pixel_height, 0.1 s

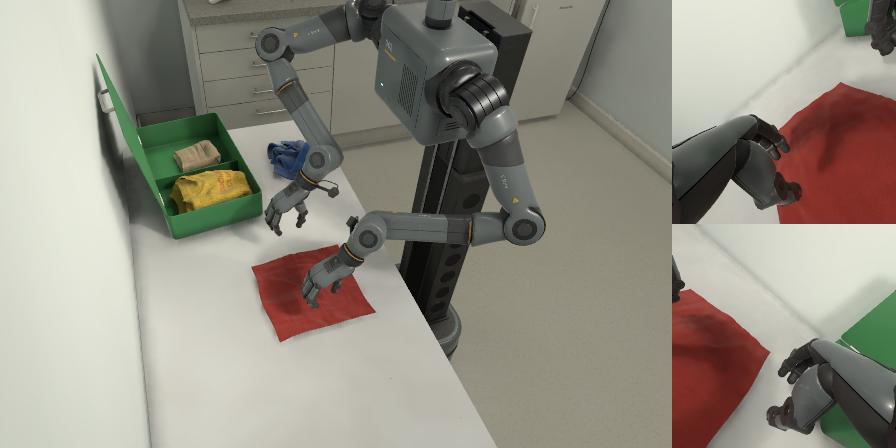R -82 1017 1015, 1 100 0, -92 1 -40, 44, tips 17 17 123, 26 77 125, 6 77 125, -15 77 121. L 19 1041 807, 0 100 0, 92 0 38, 44, tips 17 -17 124, 26 -78 125, 6 -77 124, -15 -78 121. Base. Camera 1106, 4 70 71, 100 -5 0

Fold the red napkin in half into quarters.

R291236076500501500499t500500500i500500500m500501500r500500500 L323300061500500500499t500500500i500501500m500500500r500500500 B500500500
